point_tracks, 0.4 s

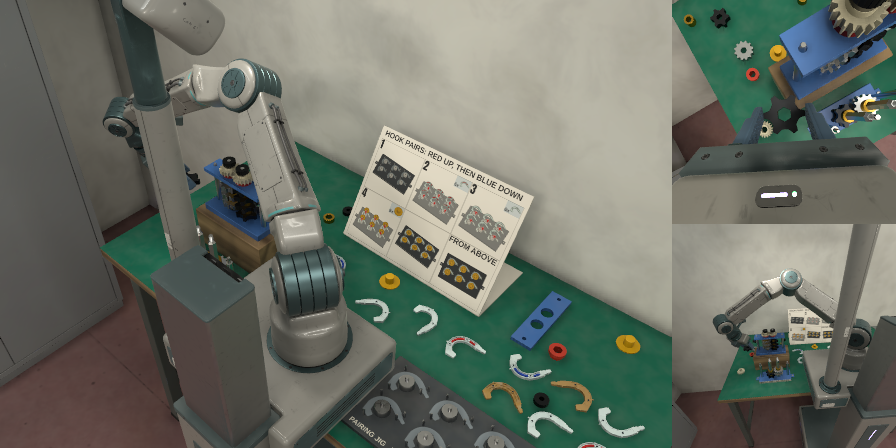R -361 -115 1586, 46 53 71, 38 61 -70, 57. Base. Camera 1971, -1 -75 -66
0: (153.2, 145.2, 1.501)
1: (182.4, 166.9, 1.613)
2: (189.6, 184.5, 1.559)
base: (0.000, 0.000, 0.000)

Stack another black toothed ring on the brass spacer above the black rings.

0: (155.2, 162.0, 1.429)
1: (193.1, 191.5, 1.517)
2: (185.7, 209.9, 1.467)
